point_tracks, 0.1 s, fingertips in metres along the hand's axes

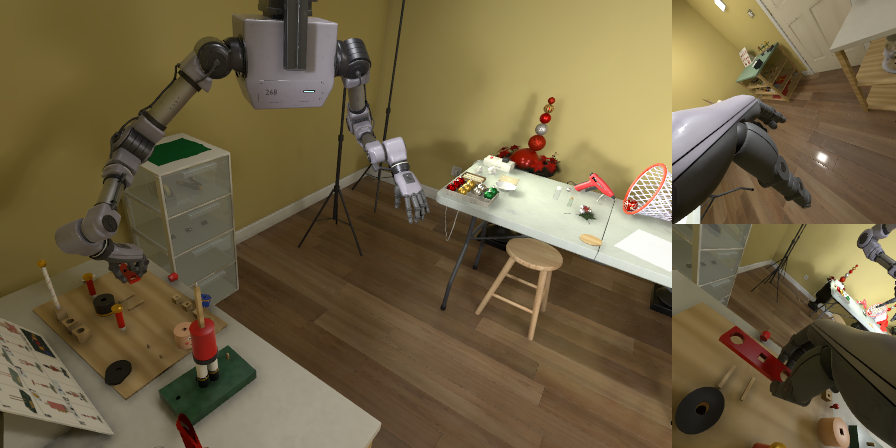R -591 149 1159, -6 85 53, 58 -40 71, 25, tips 16 28 124, 22 69 125, 5 67 126, -12 42 56, -28 40 51. L 239 -40 1393, 7 88 48, -35 -43 84, 96, tips 15 12 123, 26 -105 124, 5 -106 125, -16 -106 122, -40 -102 103. Base. Camera 898, 7 -85 -51
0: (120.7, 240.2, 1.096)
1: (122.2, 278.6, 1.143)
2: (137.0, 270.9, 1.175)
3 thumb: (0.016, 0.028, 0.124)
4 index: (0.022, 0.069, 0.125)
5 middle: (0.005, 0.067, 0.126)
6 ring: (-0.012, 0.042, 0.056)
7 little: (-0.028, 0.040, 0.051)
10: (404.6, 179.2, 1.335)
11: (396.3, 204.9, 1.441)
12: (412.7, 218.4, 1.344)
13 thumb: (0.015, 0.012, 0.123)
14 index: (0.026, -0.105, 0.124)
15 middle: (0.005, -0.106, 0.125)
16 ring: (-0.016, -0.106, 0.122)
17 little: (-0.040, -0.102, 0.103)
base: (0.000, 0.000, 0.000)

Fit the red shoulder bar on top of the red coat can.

0: (120.6, 238.9, 1.094)
1: (124.6, 276.1, 1.146)
2: (134.6, 270.9, 1.168)
3 thumb: (0.015, 0.044, 0.119)
4 index: (0.023, 0.066, 0.124)
5 middle: (0.005, 0.055, 0.122)
6 ring: (-0.012, 0.042, 0.057)
7 little: (-0.027, 0.039, 0.051)
10: (404.8, 178.0, 1.333)
11: (396.5, 203.8, 1.439)
12: (413.0, 217.3, 1.342)
